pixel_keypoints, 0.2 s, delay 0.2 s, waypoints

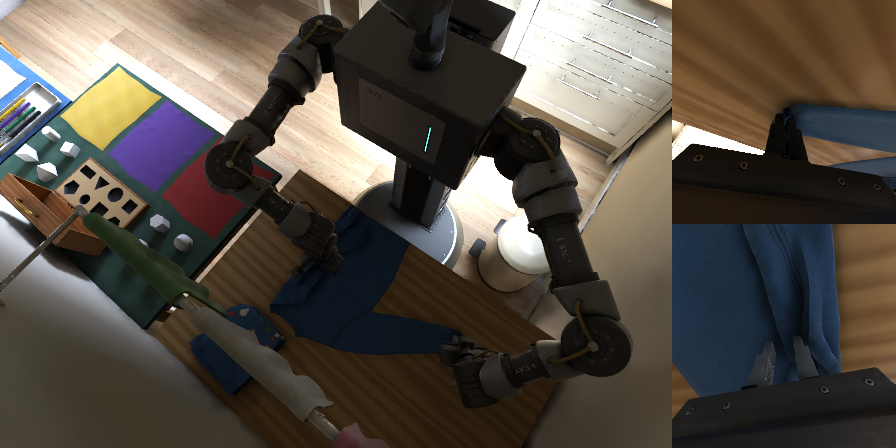R -26 122 1189, 8 37 93, -79 -55 28, 26. L 329 315 1091, 14 -13 98, -99 -12 12, 3. Base. Camera 1949, -8 -37 -93

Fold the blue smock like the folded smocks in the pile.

R486543504495566504485556502 L628703502615671502626673501 B500500500
